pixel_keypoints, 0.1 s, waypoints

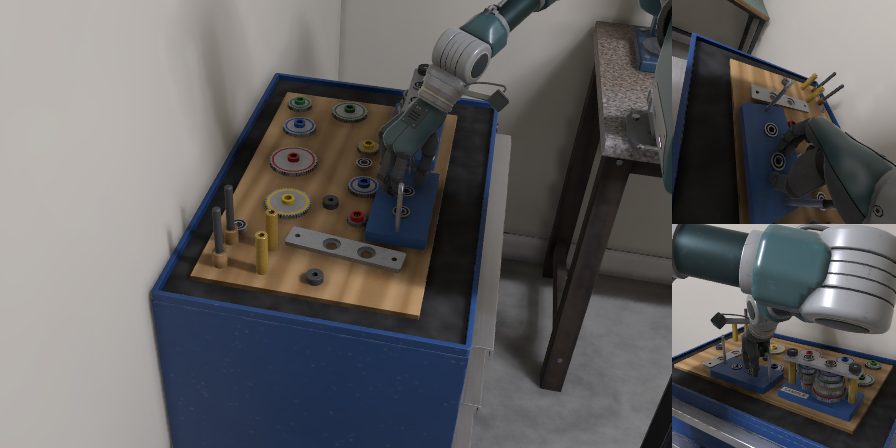R 117 -64 1345, -4 78 62, -77 37 -51, 34, tips 15 22 124, 24 71 126, 6 71 126, -10 40 66, -22 40 59. Base. Camera 831, 3 -78 -62

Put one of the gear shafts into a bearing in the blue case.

R577346499581432498559447500t500501501i500500500m500500500r500500500l501499501 B499499500
